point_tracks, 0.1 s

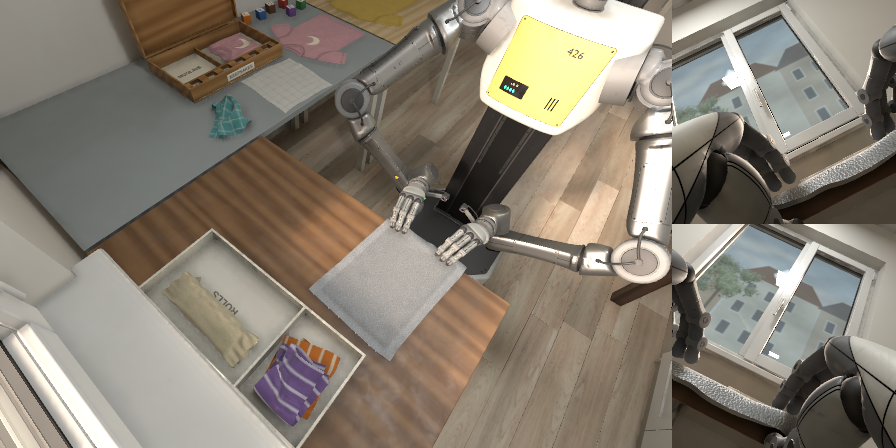R 189 16 940, -40 91 -10, -24 -21 -95, 25, tips 16 34 132, 24 72 134, 6 78 135, -11 75 132. L 286 85 901, -75 66 5, 24 21 95, 35, tips 15 -26 134, 25 -76 135, 6 -78 135, -11 -76 132. Base. Camera 774, 6 -56 -83
0: (418.1, 190.4, 0.952)
1: (402.4, 230.2, 0.961)
2: (401.5, 227.1, 0.919)
3: (0.016, 0.034, 0.132)
4: (0.024, 0.072, 0.134)
5: (0.006, 0.078, 0.135)
6: (-0.011, 0.075, 0.132)
10: (474.7, 225.1, 0.896)
11: (440.2, 255.6, 0.927)
12: (441.3, 253.2, 0.875)
13: (0.015, -0.026, 0.134)
14: (0.025, -0.076, 0.135)
15: (0.006, -0.078, 0.135)
16: (-0.011, -0.076, 0.132)
base: (0.000, 0.000, 0.000)

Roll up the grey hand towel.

0: (418.4, 189.2, 0.946)
1: (402.9, 229.5, 0.963)
2: (401.5, 226.5, 0.914)
3: (0.015, 0.027, 0.135)
4: (0.025, 0.074, 0.135)
5: (0.006, 0.074, 0.135)
10: (475.7, 224.3, 0.889)
11: (440.9, 254.8, 0.922)
12: (441.6, 253.4, 0.876)
13: (0.015, -0.027, 0.134)
14: (0.025, -0.074, 0.135)
15: (0.006, -0.075, 0.135)
16: (-0.011, -0.075, 0.132)
